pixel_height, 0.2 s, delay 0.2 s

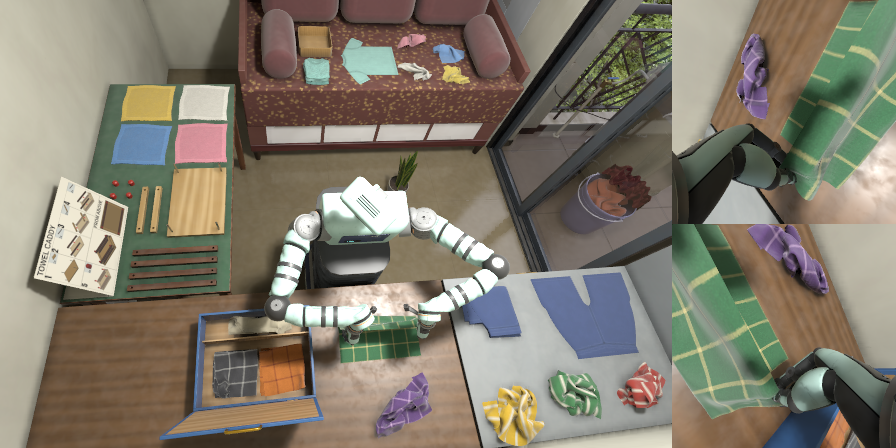R 177 1460 281, -30 87 40, 15 46 -88, 0, tips 12 39 103, 22 39 105, 2 40 106. L 472 1459 310, 22 86 45, -2 -46 89, 0, tips 9 -34 105, 18 -41 105, 4 -44 107. Base. Camera 1580, 8 89 45, 100 -9 0

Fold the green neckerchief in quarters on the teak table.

R345340093492500499501t502513494i494491496m503493496 L418334094491500499501t506480492i498512494m500508495 B500500500
